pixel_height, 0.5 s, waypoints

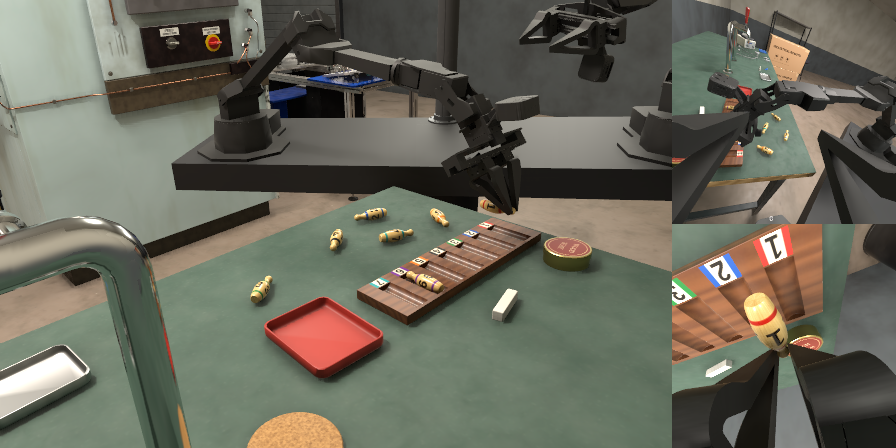R 248 327 755, 39 81 -44, 79 -5 61, 10. L 325 117 919, -88 28 -38, -42 -10 90, 66. Camera 399, -2 41 91, 100 5 0

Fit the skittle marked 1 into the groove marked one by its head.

R519213058499492501497 L539043283500500499500
